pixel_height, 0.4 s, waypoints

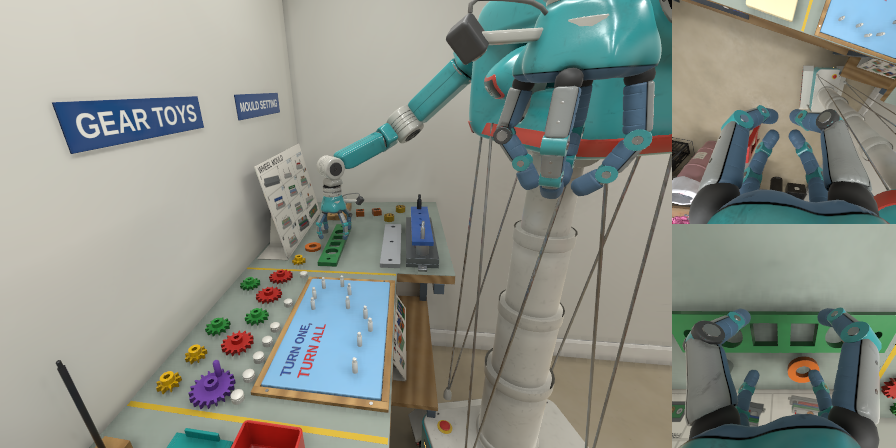R -31 427 993, 0 100 0, -83 0 -56, 94, tips 0 -54 123, 54 0 123, 0 53 123, -54 0 123. L 179 78 265, -1 100 0, -76 0 65, 21, tips 0 18 123, 18 0 123, 0 -17 123, -17 0 123. Base. Camera 477, -3 37 93, 100 7 0

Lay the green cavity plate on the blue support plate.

R335240014501501500501t500500500i500500500m500501500r499500500 L556177398500500500501t500500499i500500500m500500500r499500500 B500500500
